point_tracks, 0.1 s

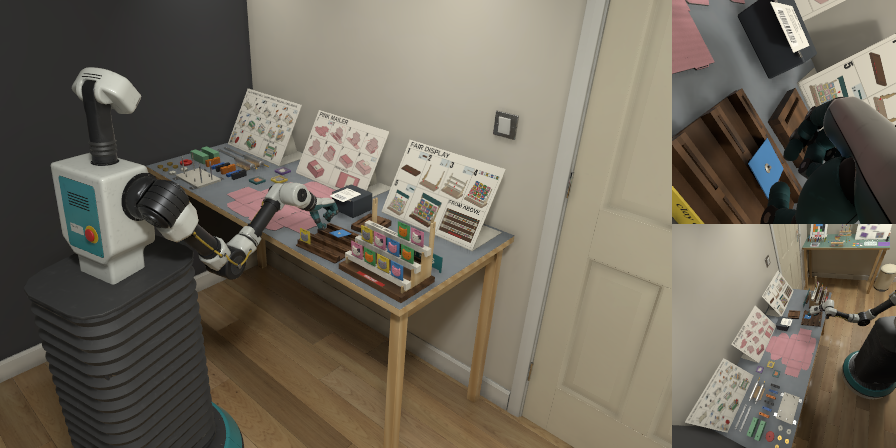R -27 5 1971, 39 81 43, 41 -58 71, 11, tips 17 28 106, 18 65 108, 6 43 75, -10 40 66, -22 39 60. Base. Camera 1798, 0 -88 -47
0: (313.4, 195.8, 1.920)
1: (325.5, 226.8, 1.960)
2: (329.2, 221.8, 1.982)
3: (0.017, 0.028, 0.106)
4: (0.018, 0.065, 0.108)
5: (0.006, 0.043, 0.075)
6: (-0.010, 0.040, 0.066)
7: (-0.022, 0.039, 0.060)
base: (0.000, 0.000, 0.000)

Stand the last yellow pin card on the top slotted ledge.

0: (321.5, 193.8, 1.928)
1: (328.2, 226.5, 1.966)
2: (333.0, 222.3, 1.987)
3: (0.017, 0.028, 0.105)
6: (-0.010, 0.041, 0.066)
7: (-0.021, 0.038, 0.059)
